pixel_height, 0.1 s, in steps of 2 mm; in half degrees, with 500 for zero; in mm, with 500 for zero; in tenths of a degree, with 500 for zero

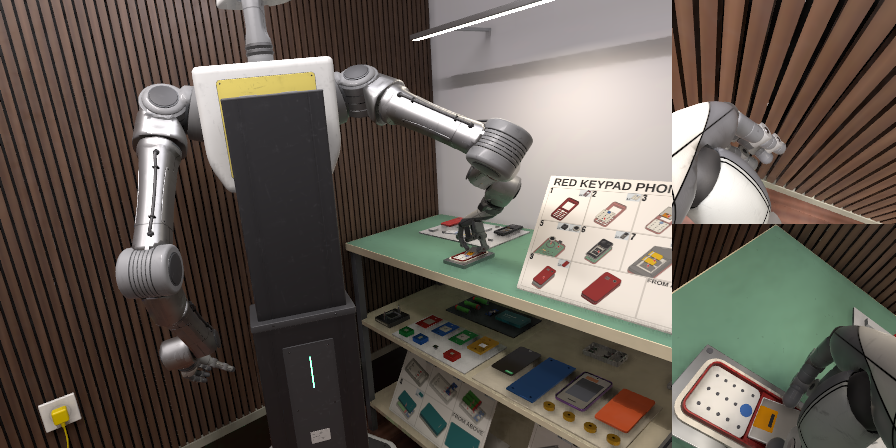R 380 444 1232, 0 100 -5, -52 4 85, 17, tips 16 28 123, 17 74 124, 7 49 68, -11 47 60. L -434 696 1114, 57 65 50, 81 -35 -46, 104, tips 9 10 133, 25 -112 135, 6 -113 135, -11 -113 131. Base. Camera 1319, -3 25 97, 99 11 0

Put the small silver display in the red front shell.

R472250437500500500485t500504499i500496499m500499501r500500500 L217368312500500500500m500500500 B500500500
